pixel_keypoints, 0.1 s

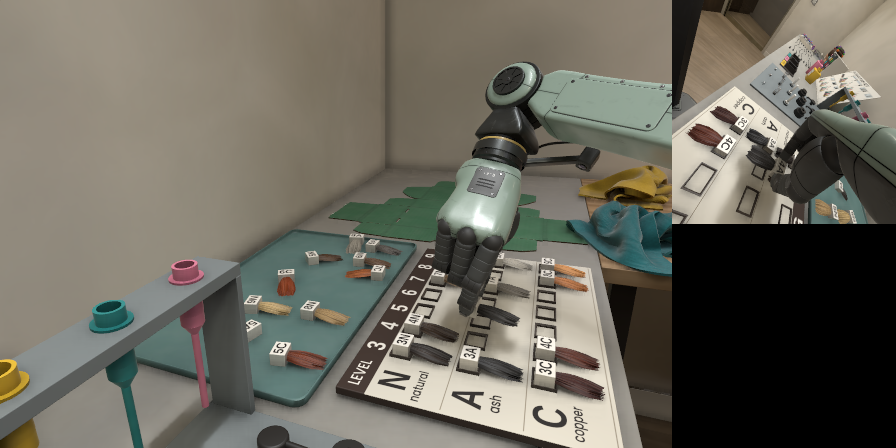R 169 89 580, -10 92 39, -51 29 -81, 11, tips 19 35 148, 21 77 150, 8 54 75, -14 52 68. Base. Camera 1149, -3 -95 -32

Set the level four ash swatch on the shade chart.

R663487496642615486640627500t501515496i502486496m500499501r500499501 B500500500
